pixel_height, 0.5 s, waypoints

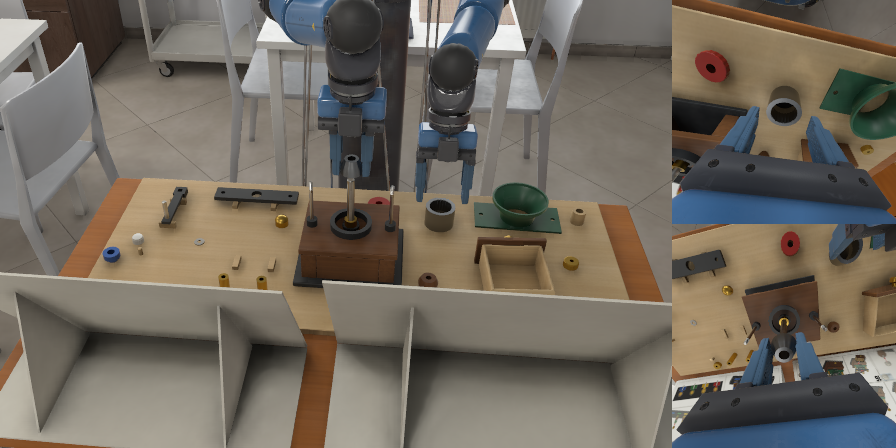R 21 583 869, 0 100 1, 99 0 -10, 34. L 183 710 966, -1 98 -21, 100 0 -9, 67. Base. Camera 787, 0 63 78, 100 0 0

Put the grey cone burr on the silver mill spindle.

R351169196500500500466 L441193078 B500500500
